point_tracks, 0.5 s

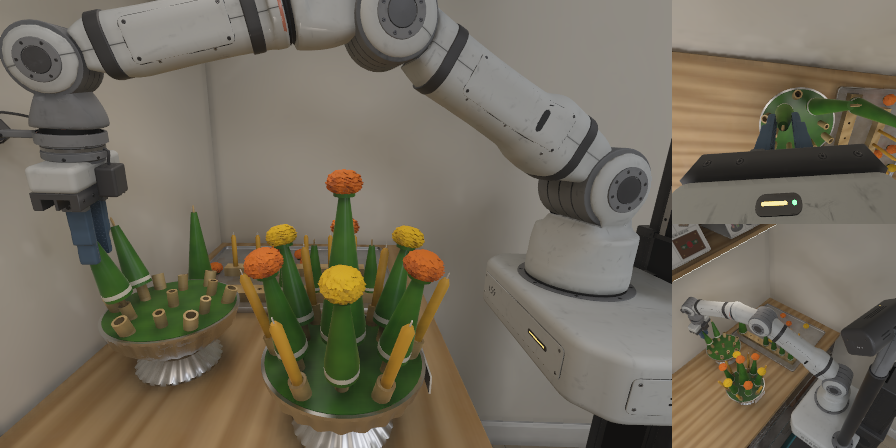R -315 33 447, -8 92 37, -14 -38 91, 21. Base. Camera 1156, 0 -96 -26
0: (75.7, 157.0, 0.402)
1: (86.5, 255.6, 0.428)
2: (102.4, 241.4, 0.466)
base: (0.000, 0.000, 0.000)

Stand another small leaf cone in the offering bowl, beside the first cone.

0: (67.2, 169.4, 0.398)
1: (86.5, 266.4, 0.430)
2: (101.4, 250.6, 0.466)
